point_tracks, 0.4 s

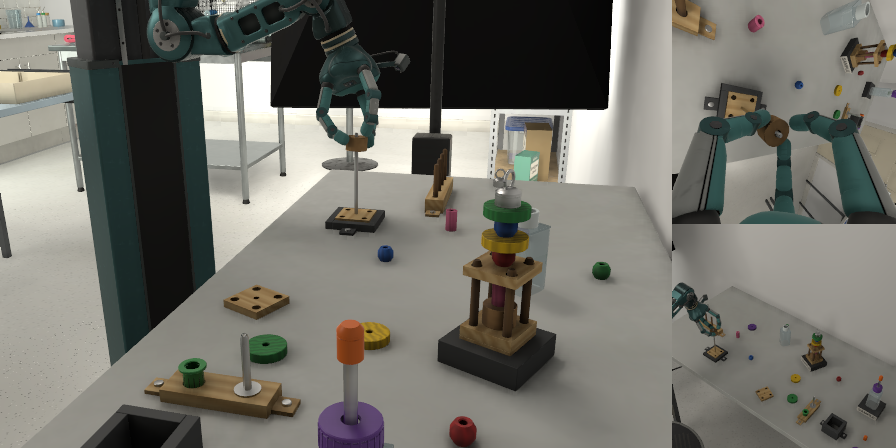R 39 -144 1084, 15 94 -31, -49 -20 -85, 30, tips 0 -27 152, 14 8 149, -23 13 151. Base. Camera 372, -1 -94 -33
0: (347.4, 68.2, 1.121)
1: (366.0, 137.8, 1.105)
2: (351.9, 128.1, 1.062)
3: (0.000, -0.027, 0.152)
4: (0.014, 0.008, 0.149)
5: (-0.023, 0.013, 0.151)
base: (0.000, 0.000, 0.000)

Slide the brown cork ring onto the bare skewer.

0: (346.9, 109.2, 1.143)
1: (363.3, 176.8, 1.121)
2: (353.6, 171.3, 1.092)
3: (0.000, -0.019, 0.149)
5: (-0.014, 0.008, 0.148)
